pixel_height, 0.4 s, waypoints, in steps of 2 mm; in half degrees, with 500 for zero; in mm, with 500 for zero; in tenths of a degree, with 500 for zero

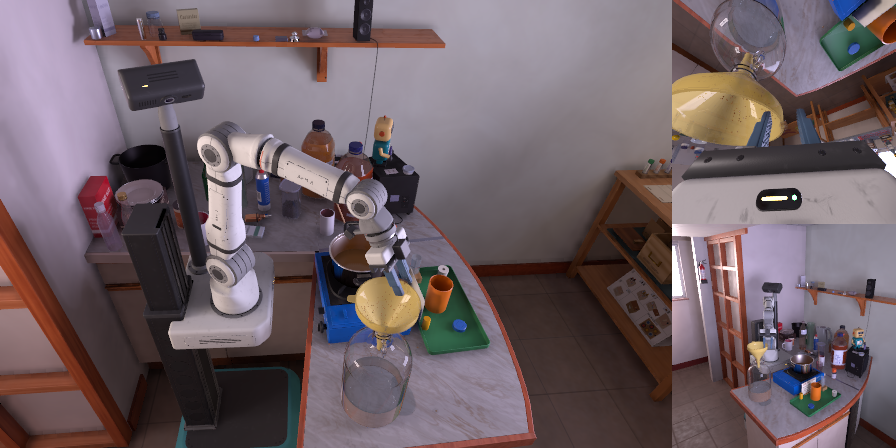R 179 724 671, 42 87 -26, 51 1 86, 36. Base. Camera 2037, 2 63 77, 100 -4 0

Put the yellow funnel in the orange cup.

R402283656500500500464 B500500500
